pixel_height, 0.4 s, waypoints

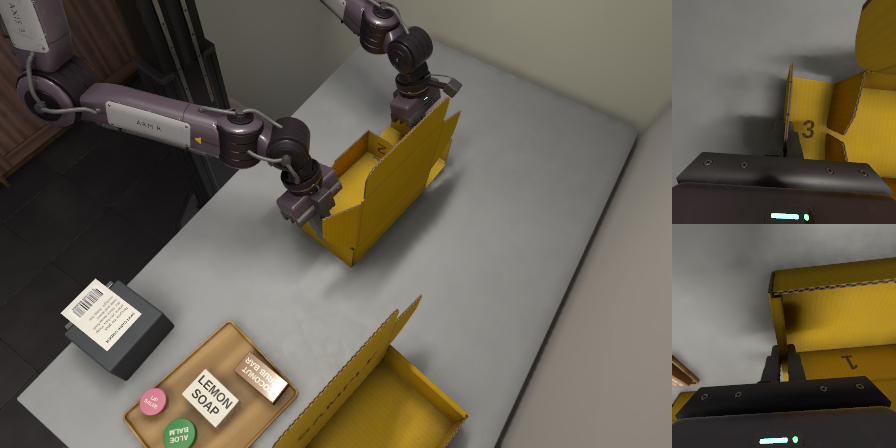R -12 771 426, 27 93 -23, 66 -1 75, 9. L 193 790 672, 23 95 -20, -65 0 -76, 2. Base. Camera 834, 1 87 50, 100 -1 0

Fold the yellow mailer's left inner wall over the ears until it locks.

R324230059501500500497 L408134102500500500498 B500500500
